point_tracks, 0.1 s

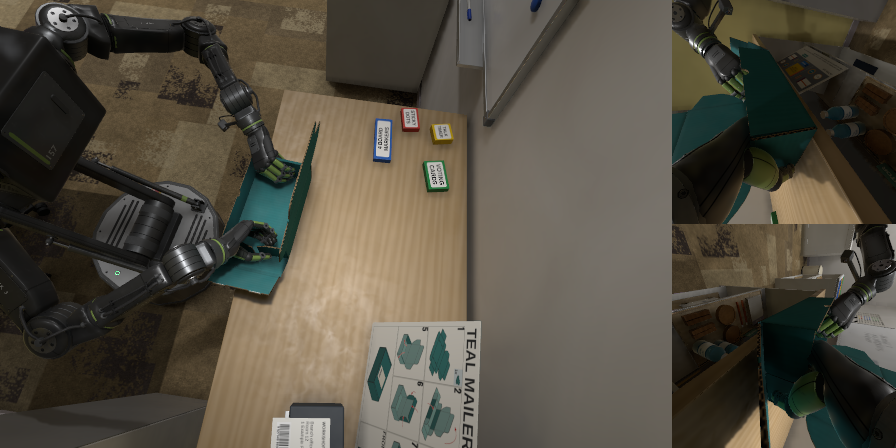R -169 61 887, 72 34 60, -4 -85 52, 19, tips 15 29 124, 21 65 126, 5 61 124, -12 60 121, -28 62 109. L -136 -142 989, 69 36 63, 12 -92 38, 9, tips 14 -34 124, 21 -56 124, 4 -61 124, -13 -57 122, -27 -58 109. Base. Camera 1689, 4 -37 -93
0: (221.4, 231.9, 0.815)
1: (265.4, 254.9, 0.877)
2: (266.4, 240.8, 0.898)
3: (0.015, 0.029, 0.124)
4: (0.021, 0.065, 0.126)
5: (0.005, 0.061, 0.124)
6: (-0.012, 0.060, 0.121)
7: (-0.028, 0.062, 0.109)
10: (248.5, 149.9, 0.913)
11: (286.2, 166.6, 0.994)
12: (284.3, 175.7, 0.983)
13: (0.014, -0.034, 0.124)
14: (0.021, -0.056, 0.124)
15: (0.004, -0.061, 0.124)
16: (-0.013, -0.057, 0.122)
17: (-0.027, -0.058, 0.109)
base: (0.000, 0.000, 0.000)

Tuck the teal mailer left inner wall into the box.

0: (214.2, 228.2, 0.801)
1: (258.9, 256.7, 0.858)
2: (260.6, 232.8, 0.892)
3: (0.015, 0.014, 0.124)
4: (0.021, 0.080, 0.125)
5: (0.004, 0.078, 0.125)
6: (-0.013, 0.078, 0.122)
7: (-0.028, 0.077, 0.110)
10: (250.9, 153.1, 0.935)
11: (288.4, 168.8, 1.014)
12: (286.6, 177.7, 1.003)
13: (0.015, -0.035, 0.124)
14: (0.021, -0.057, 0.125)
15: (0.004, -0.063, 0.125)
16: (-0.012, -0.055, 0.121)
